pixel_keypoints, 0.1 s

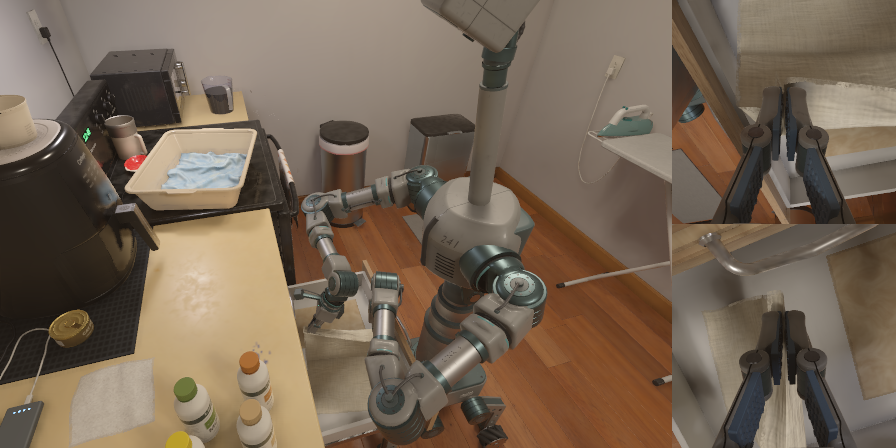R -70 313 1094, -41 70 58, 5 -62 78, 2. L 126 329 1070, -1 78 63, -100 -4 3, 2. Base. Camera 1170, 1 -78 -62

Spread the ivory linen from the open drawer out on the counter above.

R490595483475630495476625488 L542613461536653465541654463 B500500500
